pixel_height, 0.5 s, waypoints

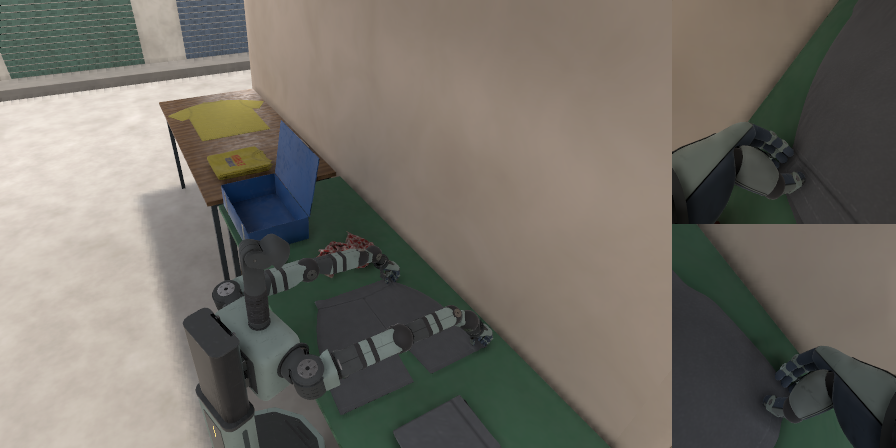R 550 1316 1052, 0 100 -1, 89 0 45, 23, tips 13 22 104, 18 58 105, 4 57 105, -10 58 102. L 260 1315 1373, -1 100 0, -89 -1 -45, 22, tips 13 -22 104, 18 -57 105, 4 -57 105, -10 -58 102. Base. Camera 1330, 1 59 80, 100 -2 0

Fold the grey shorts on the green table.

R476341011500500500477t501522493i500488497m500494498r500495500 L390280012500500500479t501485497i500508498m500504499r500507500 B500500500
